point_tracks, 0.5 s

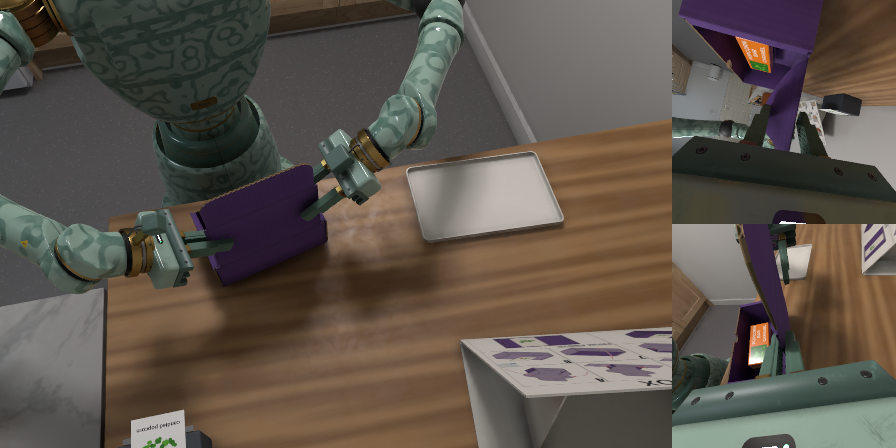R -178 27 836, 77 -9 63, 47 75 -47, 6. L -53 -35 869, -78 57 25, 43 78 -46, 38. Base. Camera 876, -2 -51 -86
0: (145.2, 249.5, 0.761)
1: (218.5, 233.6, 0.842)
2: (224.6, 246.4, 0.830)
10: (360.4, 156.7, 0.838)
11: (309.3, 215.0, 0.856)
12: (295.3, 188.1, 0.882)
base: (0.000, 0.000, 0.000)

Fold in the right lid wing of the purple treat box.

0: (144.7, 249.1, 0.761)
1: (218.8, 234.7, 0.841)
2: (223.7, 245.3, 0.831)
10: (380.0, 127.6, 0.847)
11: (335.6, 196.4, 0.854)
12: (309.4, 151.9, 0.899)
